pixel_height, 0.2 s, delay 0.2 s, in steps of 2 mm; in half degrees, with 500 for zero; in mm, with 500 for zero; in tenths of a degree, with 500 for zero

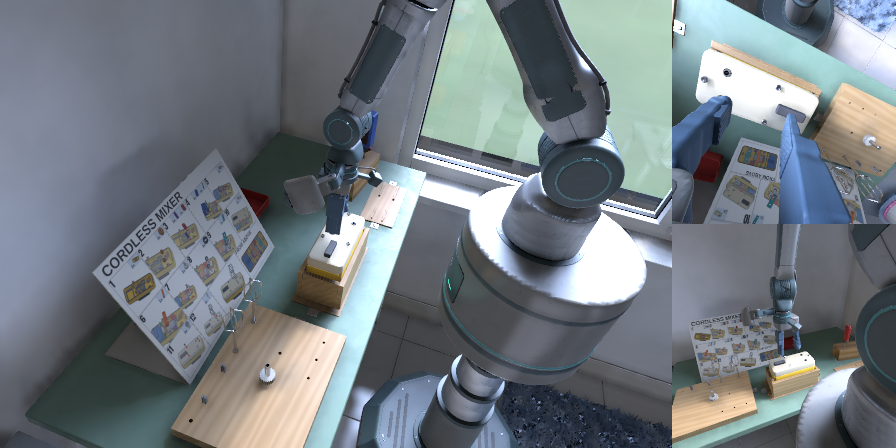R 67 691 776, -1 100 -6, -21 -6 -98, 62. Base. Camera 1661, 7 66 75, 99 -10 0

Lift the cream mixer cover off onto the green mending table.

R327243478499513501500 B500500500
